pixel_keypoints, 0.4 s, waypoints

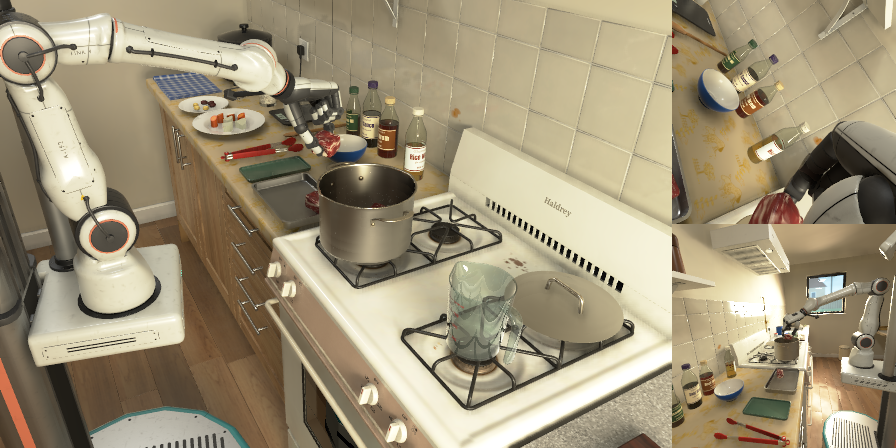R -29 -202 1384, 38 78 50, 42 -63 65, 26, tips 21 33 177, 22 95 178, 10 64 89, -14 61 79, -31 59 72. Base. Camera 793, 0 -86 -51

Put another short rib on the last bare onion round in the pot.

R505320461514399449524393438t501511498i501490498m500500500r500500500l501500501 B500500500
